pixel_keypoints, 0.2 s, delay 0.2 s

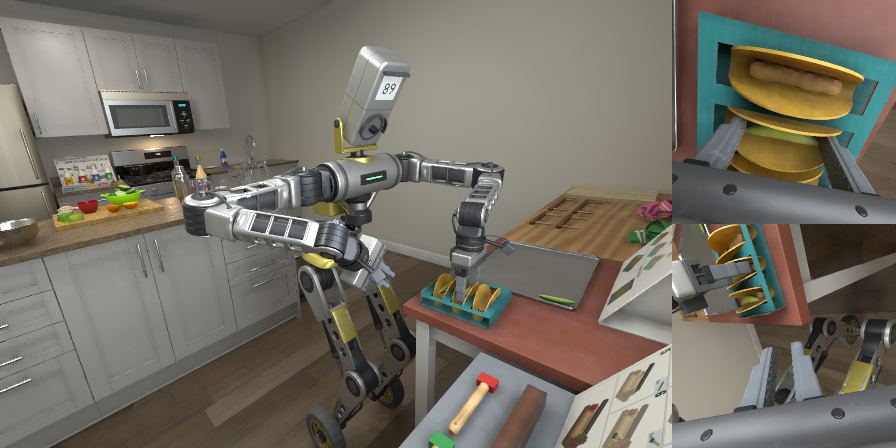R 120 130 749, 62 47 63, -47 86 -18, 17. L 347 175 827, 7 95 29, -69 25 -68, 74. Base. Camera 468, -6 -95 -29

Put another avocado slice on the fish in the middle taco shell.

L632534500621609496637586504 B500500500
